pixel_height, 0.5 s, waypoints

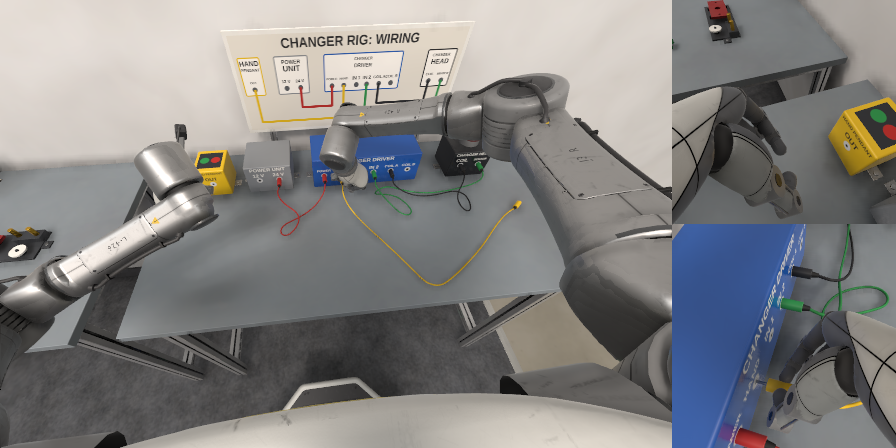R 19 577 600, -43 79 44, 90 44 8, 0, tips 18 39 122, 19 62 123, 7 49 67, -11 47 60. L -339 482 456, 20 81 55, 96 -26 3, 10, tips 17 -32 122, 18 -70 123, 7 -47 80, -11 -43 71. Base. Head -7 53. Camera 627, 0 80 60, 100 0 0

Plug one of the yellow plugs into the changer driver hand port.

R341179049499501500499t502519492i504482490m500500500r500499500 L198193145500500500499t500500500i500500500m500500499r500500500 B500500500
